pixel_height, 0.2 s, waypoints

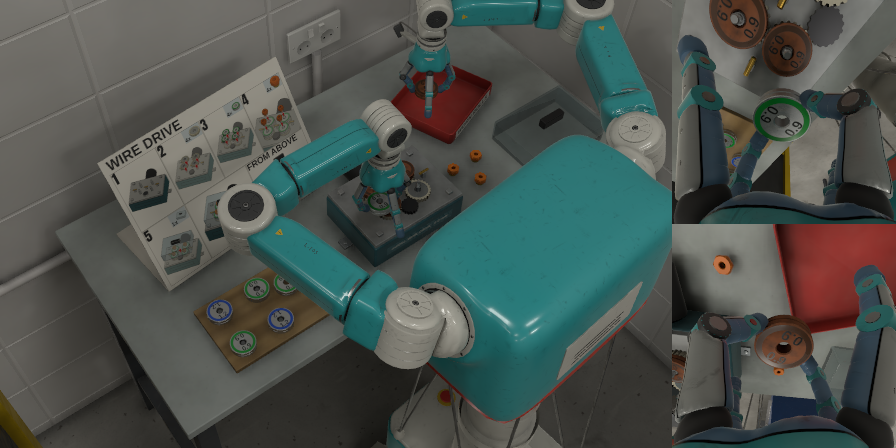R 177 1305 1328, 0 100 -1, 100 0 -2, 43, tips 0 -27 122, 76 0 122, 0 29 122, -77 0 121. L 70 1299 1016, -1 100 0, 92 1 40, 42, tips 0 27 122, 81 0 120, 0 -29 122, -85 0 118. Base. Camera 1453, -1 80 60, 100 1 0

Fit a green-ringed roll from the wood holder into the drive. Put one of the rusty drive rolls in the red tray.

R427081117500502500485t500529483i500500500m500458473r502500501 L400184154500493500486t500470482i504500497m500544469r500500500 B500500500
